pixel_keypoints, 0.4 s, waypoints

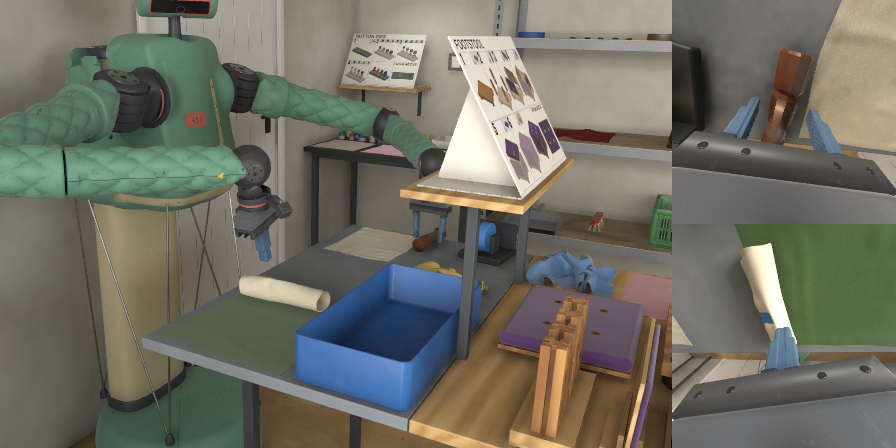R -152 66 1390, 10 86 49, -46 48 -75, 0. L 264 33 1849, -2 96 28, -85 -17 51, 66. Base. Camera 1385, 2 -96 -28

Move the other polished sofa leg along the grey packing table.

R420471500432540502425549498 L594460501577517501605525502 B500500500
